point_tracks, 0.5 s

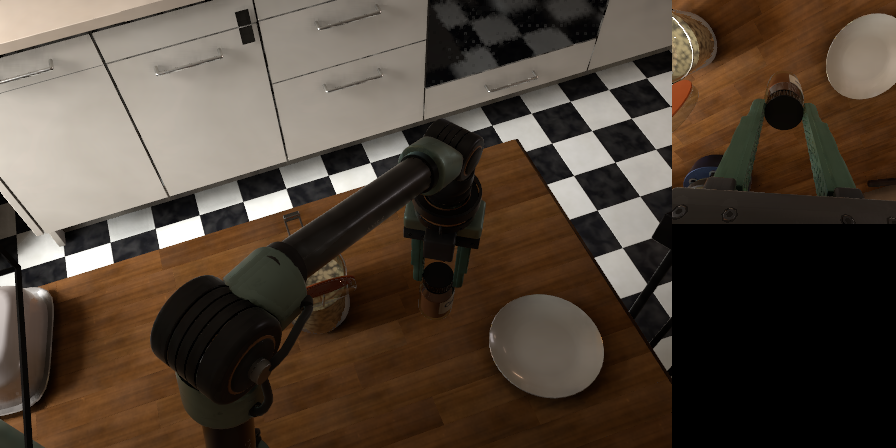R 124 60 820, 8 56 83, 97 16 -19, 36. Camera 1888, -8 -55 -83
0: (443.1, 217.1, 0.721)
1: (414.5, 268.8, 0.826)
2: (460.8, 276.6, 0.815)

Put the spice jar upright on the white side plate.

0: (552.9, 241.5, 0.747)
1: (513.6, 284.5, 0.855)
2: (555.7, 300.3, 0.839)
